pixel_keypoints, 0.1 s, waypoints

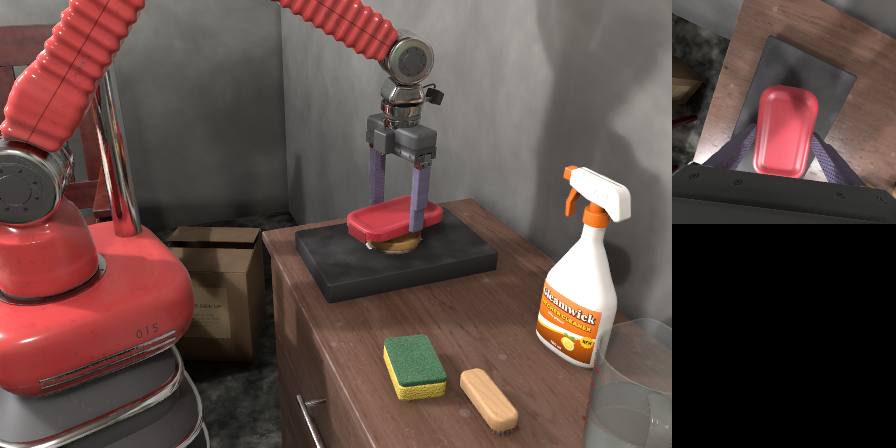R 107 -20 1076, -1 89 46, 57 38 -73, 97. Camera 1373, 0 -89 -46

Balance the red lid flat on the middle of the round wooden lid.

R561402508539478506578514510
